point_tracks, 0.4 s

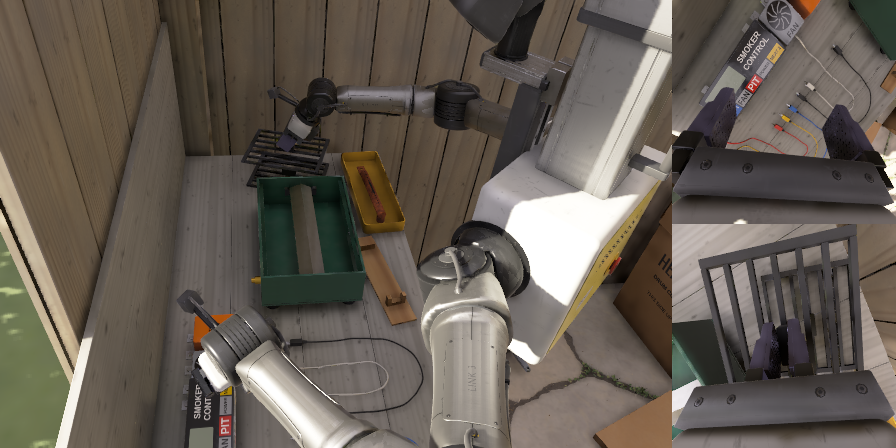R -134 -216 1475, -57 55 62, 18 -65 74, 12. L -148 209 830, -20 36 91, 81 -47 36, 94. Base. Camera 965, 6 -74 -66
0: (308.8, 110.8, 1.402)
1: (282.9, 144.6, 1.464)
2: (285.9, 138.1, 1.487)
10: (238.7, 351.1, 0.721)
11: (268.1, 342.5, 0.850)
12: (201.2, 385.2, 0.809)
base: (0.000, 0.000, 0.000)

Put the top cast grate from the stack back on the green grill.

0: (314.8, 111.8, 1.322)
1: (287.4, 146.8, 1.385)
2: (288.8, 142.4, 1.400)
10: (238.4, 350.9, 0.721)
11: (267.9, 342.5, 0.850)
12: (200.9, 385.1, 0.809)
